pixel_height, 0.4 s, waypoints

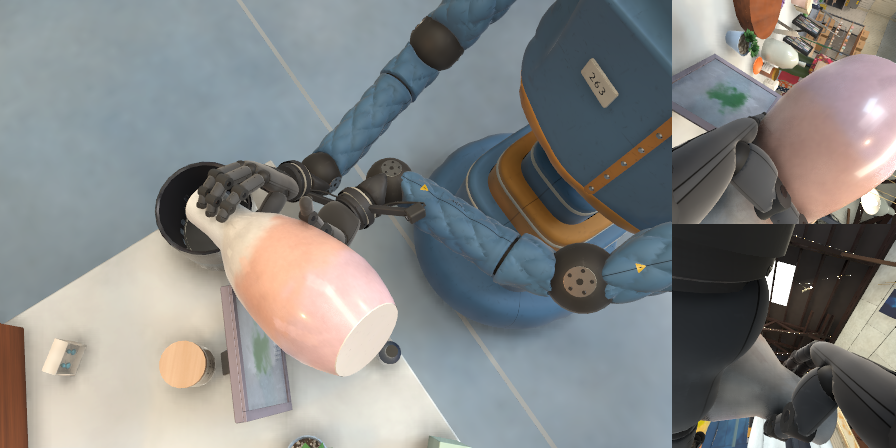R -154 846 216, -58 -19 -79, -22 -90 38, 56, tips 16 8 124, 27 79 125, 6 80 124, -16 81 121. L -78 809 159, -67 -70 -23, 32 -57 76, 96, tips 17 37 106, 32 -131 105, 6 -131 107, -20 -131 104. Camera 1127, -1 97 25, 100 1 0

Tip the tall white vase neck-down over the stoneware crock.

R235227288527497519485t509546488i499479496m500486497r499494499 L292269299528496521500t500501500i499506505m500500500r500500500
